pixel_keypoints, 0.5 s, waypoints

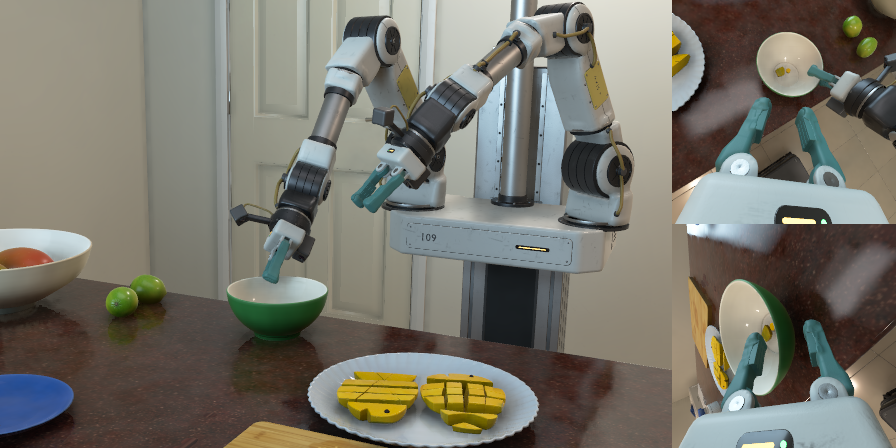R -106 87 1315, -30 79 -53, -34 43 84, 40. L 47 -37 1260, -66 74 -14, -41 -19 89, 26. Camera 421, 2 -98 -21

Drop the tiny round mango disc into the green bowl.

R483437527466511529454533528 L582375500
